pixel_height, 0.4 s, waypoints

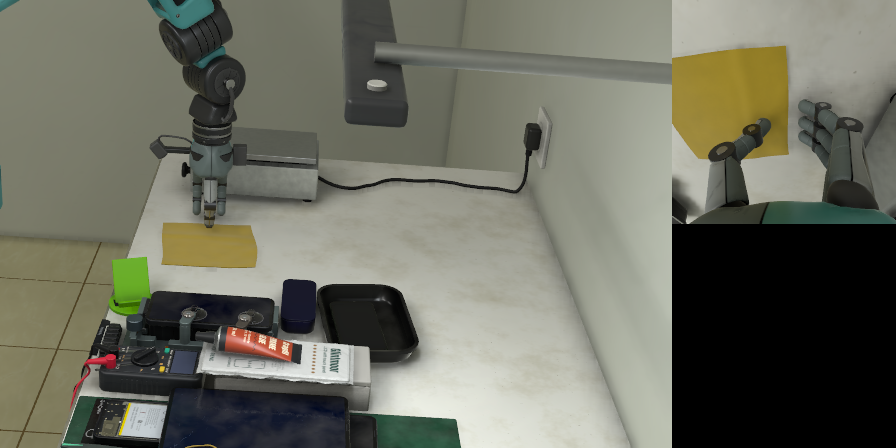R -139 764 1584, 0 100 -1, -11 1 99, 28, tips 0 -21 121, 19 22 123, 0 22 123, -19 22 123. Camera 787, 3 44 90, 100 -8 0

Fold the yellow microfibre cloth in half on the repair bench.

R208216016500500500491t500504500i500498501m500498501r500498501
